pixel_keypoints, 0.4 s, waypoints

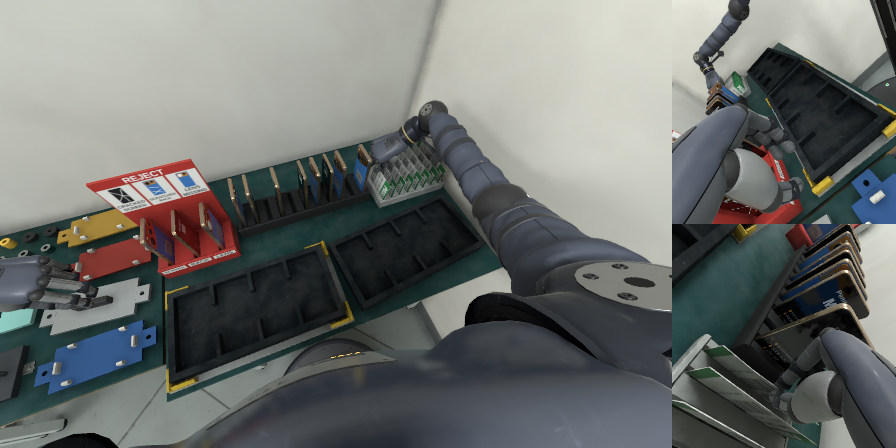R 133 -175 802, -12 31 94, -94 28 -21, 0, tips 15 39 125, 17 50 125, 6 44 70, -10 40 62, -21 39 57. L -475 142 455, 16 46 87, -97 24 5, 28, tips 15 -26 125, 23 -68 125, 6 -68 125, -10 -40 66, -21 -39 60. Base. Camera 674, 0 -52 -85

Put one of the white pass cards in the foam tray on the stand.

R555372448545408455539411455t501513495i501493497m500500496r500501496l500501496 L151590499227620499254609499t500500500i500500500m500499500l500500500 B500500500
